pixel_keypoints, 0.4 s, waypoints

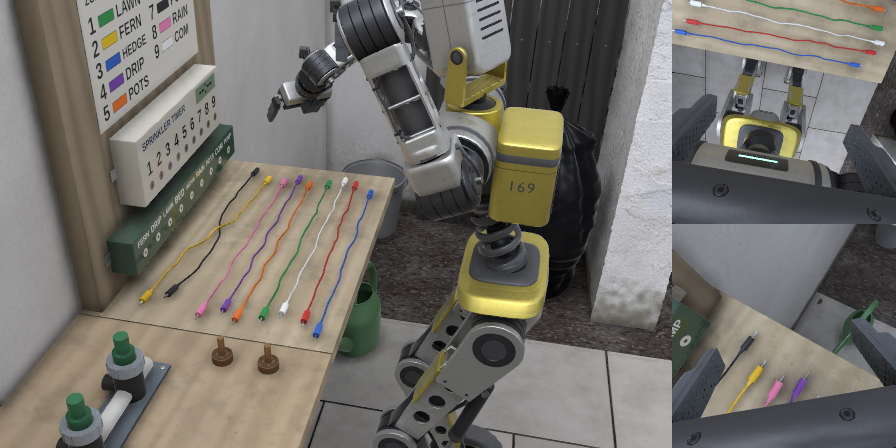R -102 -272 1820, -32 32 89, 88 -25 40, 110. L 26 -335 1405, 0 85 53, 27 -51 82, 110. Base. Camera 909, 0 -85 -53

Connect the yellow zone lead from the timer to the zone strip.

R464306496436344505473335492 L514139500 B500500500
